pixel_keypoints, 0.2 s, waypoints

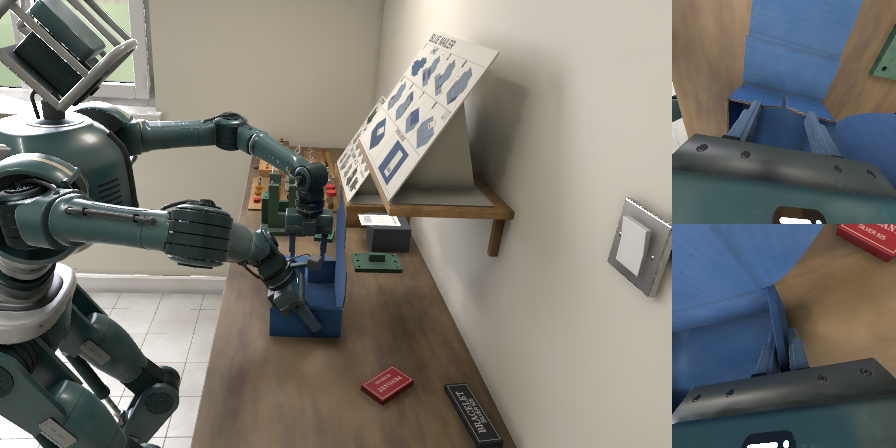R -45 208 1150, 51 77 38, 5 42 -91, 13. L -71 81 1334, -7 92 40, 100 4 8, 61. Base. Camera 1487, 7 -91 -40

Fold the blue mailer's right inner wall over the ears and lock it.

R448593503478650500478661505 L473484502488552502452550501 B500500500
